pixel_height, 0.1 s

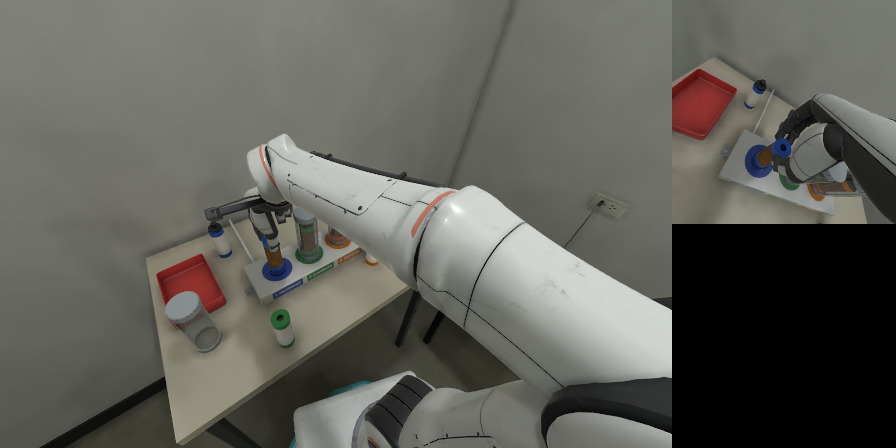R -165 453 446, 0 100 -1, -48 1 88, 30, tips 22 42 176, 34 93 178, 8 94 177, -14 58 88, -30 57 79. Camera 609, 0 67 75, 100 0 0

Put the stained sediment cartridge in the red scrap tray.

R267235172500500500485t504537486i497482494m500483493r499501496l500501497
